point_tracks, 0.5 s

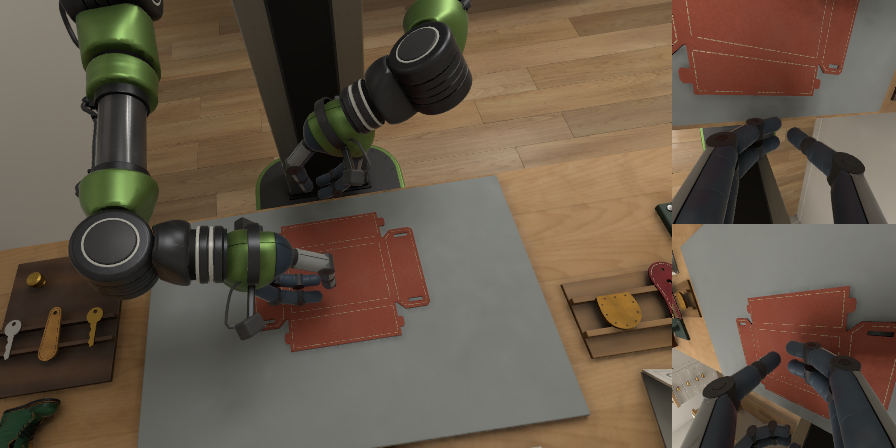R -23 77 557, 61 33 72, -78 40 48, 6, tips 0 -12 145, 12 11 147, -12 11 147. L -29 -58 638, -30 51 80, -95 -4 -32, 6, tips 0 12 145, 12 -11 146, -12 -11 146. Base. Camera 580, -8 -49 -87
0: (246.7, 257.9, 0.470)
1: (325.1, 279.9, 0.551)
2: (309.6, 286.6, 0.564)
3: (0.000, -0.012, 0.145)
4: (0.012, 0.011, 0.147)
5: (-0.012, 0.011, 0.147)
10: (340.6, 126.3, 0.541)
11: (306.5, 182.4, 0.633)
12: (323.8, 183.8, 0.642)
13: (0.000, 0.012, 0.145)
14: (0.012, -0.011, 0.146)
15: (-0.012, -0.011, 0.146)
base: (0.000, 0.000, 0.000)

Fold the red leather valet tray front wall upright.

0: (249.5, 266.4, 0.479)
1: (326.3, 286.7, 0.560)
2: (310.9, 293.2, 0.573)
3: (0.000, -0.012, 0.146)
10: (341.3, 136.8, 0.551)
11: (307.7, 190.5, 0.643)
12: (324.7, 191.7, 0.652)
13: (0.000, 0.012, 0.146)
14: (0.012, -0.012, 0.146)
15: (-0.012, -0.012, 0.146)
